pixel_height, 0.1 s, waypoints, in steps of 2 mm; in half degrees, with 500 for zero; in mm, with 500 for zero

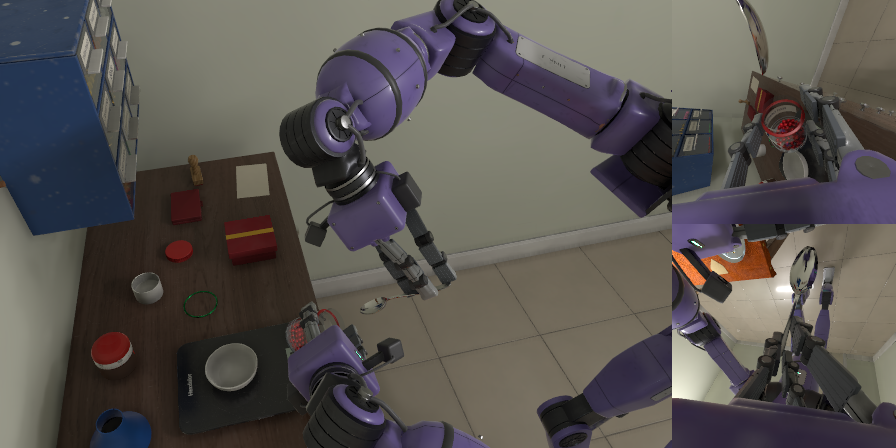R 114 537 468, 56 80 -22, 18 14 97, 7. L -24 657 479, -12 49 86, 58 74 -34, 56. Camera 1662, -1 68 73, 100 1 0

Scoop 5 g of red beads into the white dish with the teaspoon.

R424281563500500500494 L322328503500499499489
